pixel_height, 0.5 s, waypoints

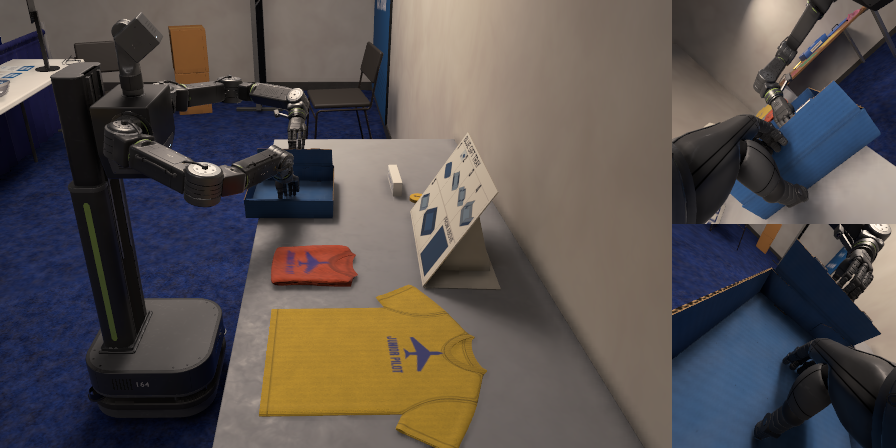R -162 795 1695, 1 100 2, 15 -2 99, 78, tips 13 -6 104, 18 84 106, 3 84 105, -11 85 103, -23 84 88. L -146 709 1909, 0 94 -34, -1 34 94, 56, tips 13 -5 105, 18 -74 105, 4 -73 106, -10 -74 102, -23 -76 91. Base. Camera 808, 0 46 89, 100 -1 0

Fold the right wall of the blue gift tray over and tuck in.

R284202001498500501502t500501501i500500499m498507500l500501500 L292150100505501500501t500500500i500500501m500497499r500500500l500500500 B500500500
